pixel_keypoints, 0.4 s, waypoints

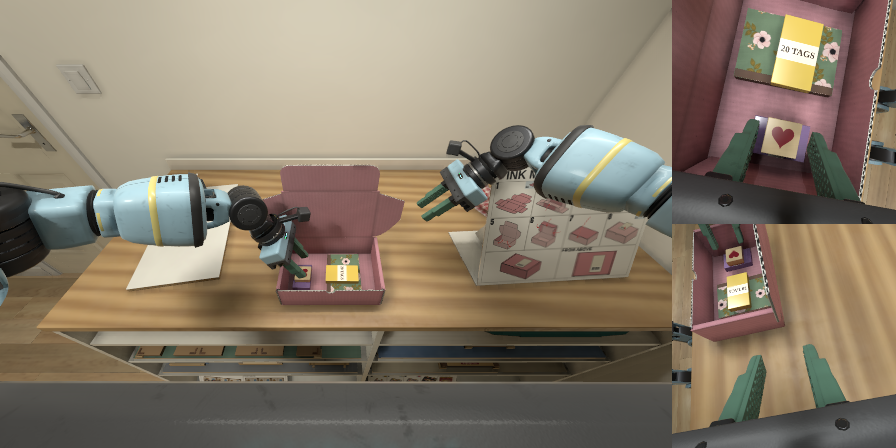R 219 -36 585, -64 54 55, -1 -72 70, 38. L -86 99 596, 42 63 65, -1 72 -69, 48. Base. Head 0 46. Camera 569, 0 -70 -72

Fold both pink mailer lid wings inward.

R634430502591489501585465501 L411481416438548437442520429 B500500500
